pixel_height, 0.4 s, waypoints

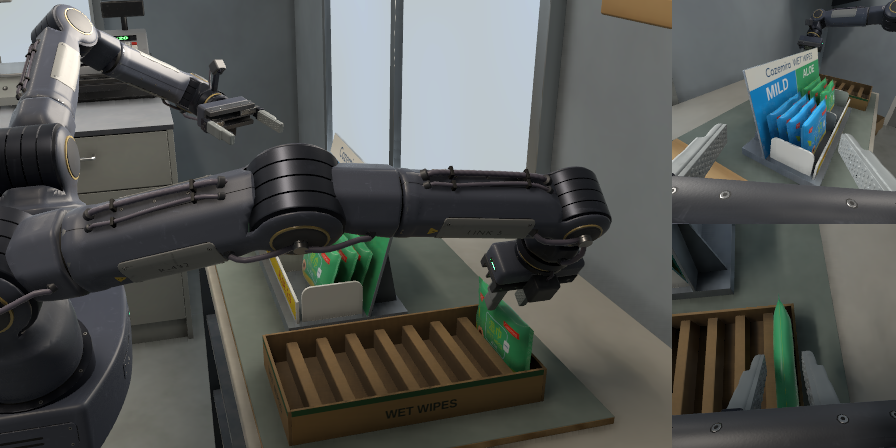R 223 489 913, -15 81 57, 97 0 25, 34. L -169 409 1470, 66 19 -72, -74 0 -68, 110. Base. Camera 611, -1 38 92, 100 2 0

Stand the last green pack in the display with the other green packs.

R505319087500500500500 L253131203 B500500500
